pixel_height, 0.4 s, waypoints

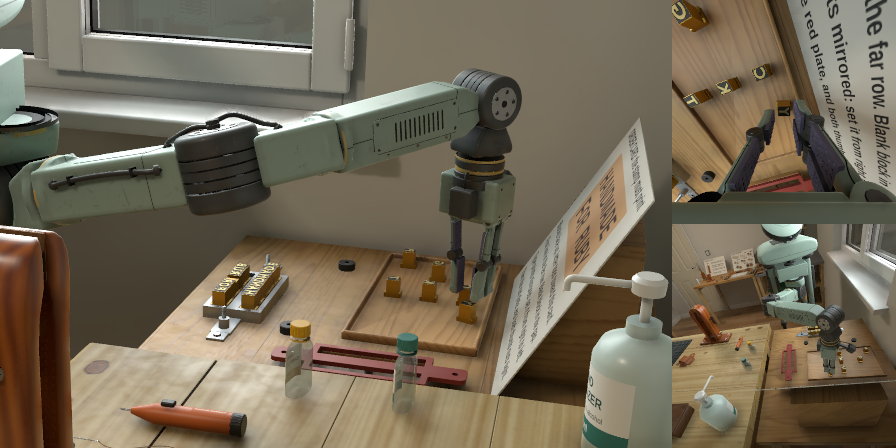R 197 523 1385, 0 100 0, 82 0 -57, 24. Base. Camera 585, 1 31 95, 100 -4 0

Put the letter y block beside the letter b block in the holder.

R468295040500500500500 B500500500
